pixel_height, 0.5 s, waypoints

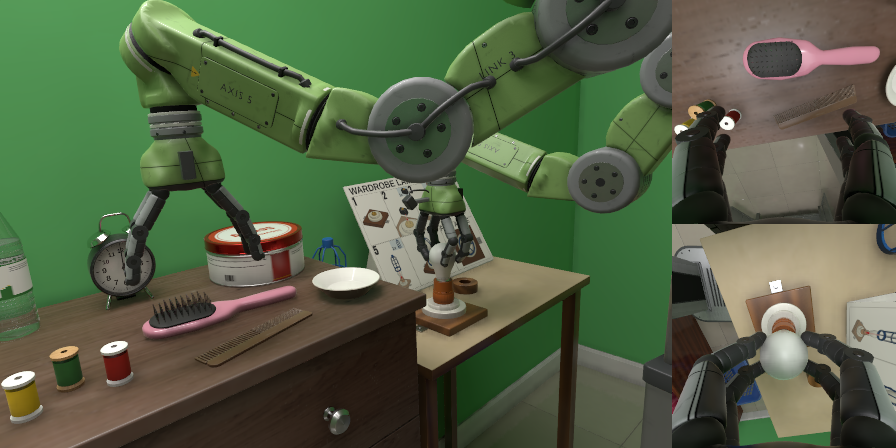R 200 281 900, 0 100 0, -48 0 88, 37, tips 19 -26 146, 18 26 146, -18 27 146, -18 -27 146. L -187 152 545, 0 100 0, 89 0 45, 126, tips 18 74 147, 18 -74 147, -18 -74 147, -18 74 147. Base. Camera 419, -2 22 98, 100 7 0

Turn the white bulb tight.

R441254138500549501485t500512496i500482494m500481494r500519494 L195258267500500500500 B500500500
